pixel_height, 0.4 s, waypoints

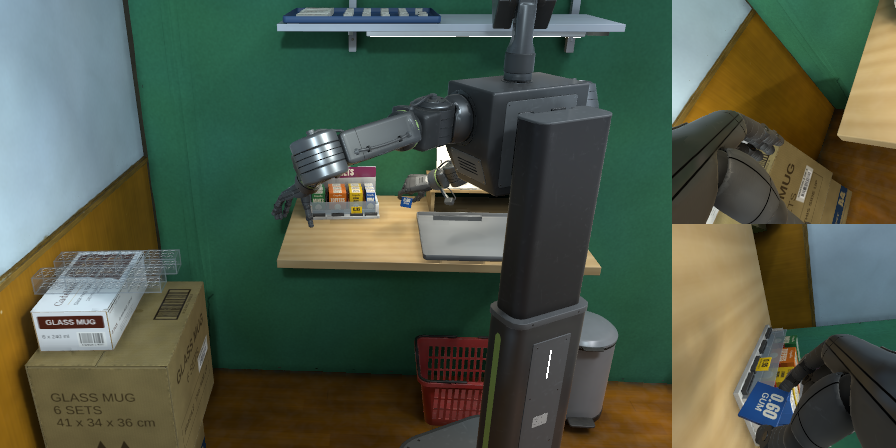R 226 703 1814, -22 75 62, -97 -22 -8, 20, tips 13 17 104, 12 62 105, 5 37 56, -8 35 50, -18 34 45. L -105 621 1458, 0 100 0, 76 0 -64, 81, tips 13 10 103, 18 -89 104, 3 -90 105, -11 -90 102, -24 -88 86. Base. Camera 802, 0 40 92, 100 0 0

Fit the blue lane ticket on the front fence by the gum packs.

R373199076541510483485t500506499i501495499m500500501r500500500l501500501 L296218181500500500500 B500500500
